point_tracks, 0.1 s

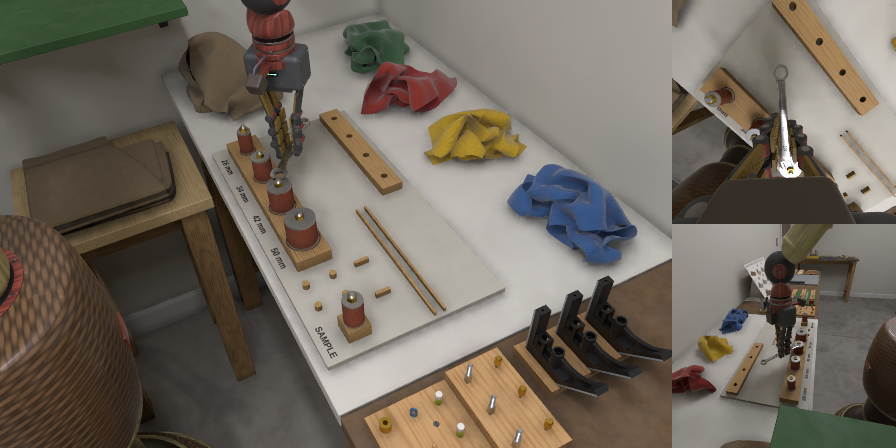R -80 -138 1031, 7 71 70, 96 14 -24, 13. Base. Camera 705, -7 -72 -69
0: (279.4, 81.6, 0.948)
1: (279.9, 141.8, 1.035)
2: (297.8, 143.8, 1.027)
base: (0.000, 0.000, 0.000)

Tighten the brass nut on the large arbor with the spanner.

0: (279.4, 81.6, 0.947)
1: (283.3, 142.4, 1.033)
2: (294.2, 143.6, 1.028)
